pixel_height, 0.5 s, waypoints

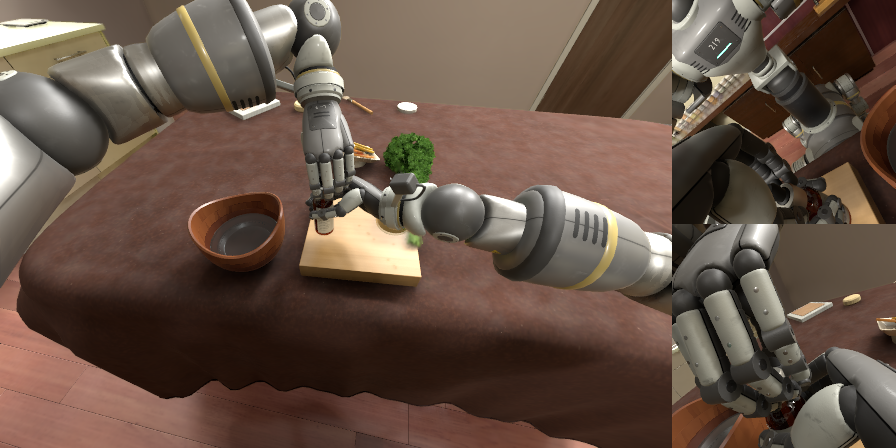R -35 280 292, -91 39 -15, -18 -3 98, 11, tips 14 23 104, 18 47 105, 3 47 106, -10 54 102, -24 51 92. L -23 241 292, 4 100 -5, -12 5 99, 16, tips 13 -23 104, 18 -52 105, 3 -53 105, -10 -48 102, -23 -49 92. Camera 383, 0 74 67, 100 0 0

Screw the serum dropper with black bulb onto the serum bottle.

R314206104500500500489t501514496i499492497m500495498r500499500l501498499 L319187141501598497486t499497499i500502500m500502500r500500500l500501500
